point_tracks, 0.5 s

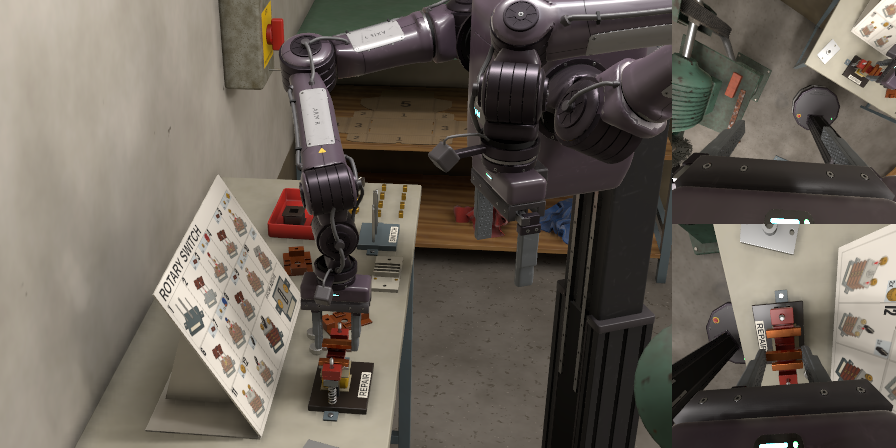R 2 196 1688, 2 88 47, -99 -5 12, 49. L 205 34 1245, 2 88 47, -27 -45 85, 110. Base. Camera 1068, -2 -88 -47
0: (335.0, 278.9, 1.631)
1: (356.8, 341.5, 1.683)
2: (315.5, 339.0, 1.692)
10: (507.7, 162.0, 1.188)
11: (480.9, 226.6, 1.300)
12: (524.7, 276.8, 1.189)
base: (0.000, 0.000, 0.000)

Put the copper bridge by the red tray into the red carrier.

0: (333.3, 283.0, 1.634)
1: (353.7, 345.3, 1.687)
2: (315.4, 342.9, 1.695)
